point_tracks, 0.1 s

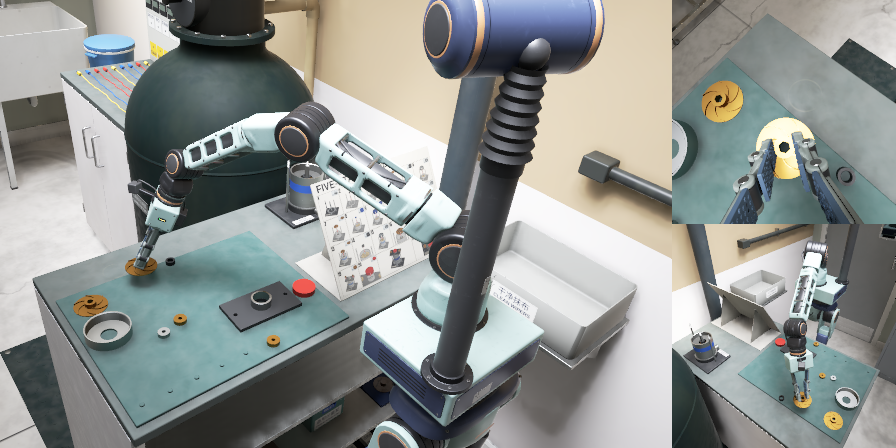R -470 80 1441, -48 76 44, -12 -55 82, 23. Base. Camera 974, 8 -83 -55
0: (158.8, 218.1, 1.388)
1: (140.1, 261.1, 1.423)
2: (142.9, 250.5, 1.459)
base: (0.000, 0.000, 0.000)

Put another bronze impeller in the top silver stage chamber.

0: (173.1, 202.9, 1.396)
1: (154.3, 244.0, 1.438)
2: (157.1, 236.3, 1.465)
